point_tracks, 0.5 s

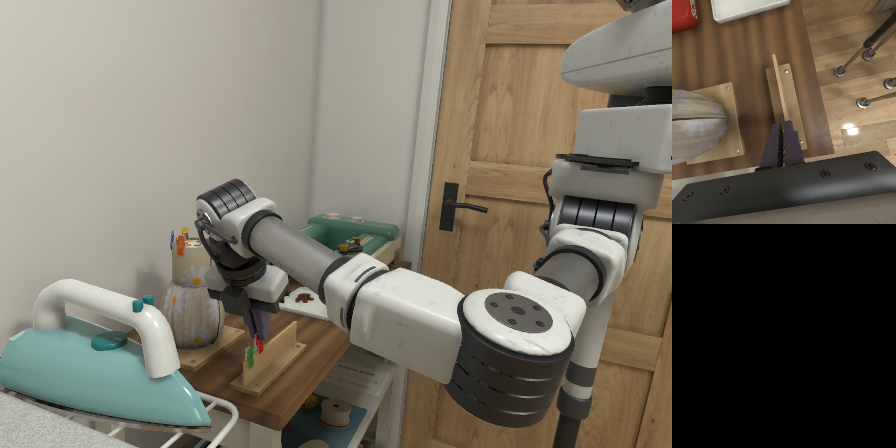R -119 164 705, 8 81 58, 93 15 -33, 4. Camera 401, 7 -97 -21
0: (243.5, 270.4, 0.636)
1: (251.7, 326.6, 0.709)
2: (265.4, 330.1, 0.701)

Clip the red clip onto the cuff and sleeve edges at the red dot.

0: (247.4, 198.4, 0.647)
1: (235.7, 260.5, 0.716)
2: (251.4, 260.8, 0.721)
